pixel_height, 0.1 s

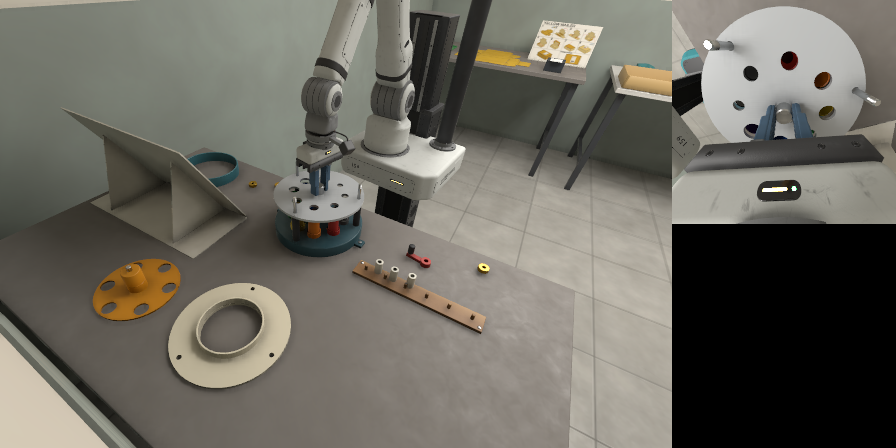R -21 449 692, -1 100 0, -68 -1 -73, 23. Base. Camera 578, 3 63 77, 100 -5 0

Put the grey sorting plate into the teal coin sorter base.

R318188125500500500477 B500500500
